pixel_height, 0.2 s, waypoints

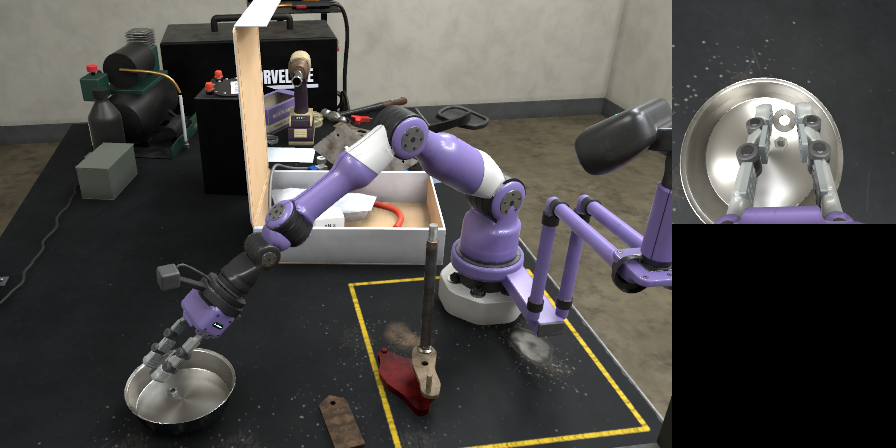R -241 583 673, -67 65 -34, -56 -14 82, 18. Camera 658, 0 48 88, 100 0 0

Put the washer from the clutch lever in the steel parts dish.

R156367069500500500497
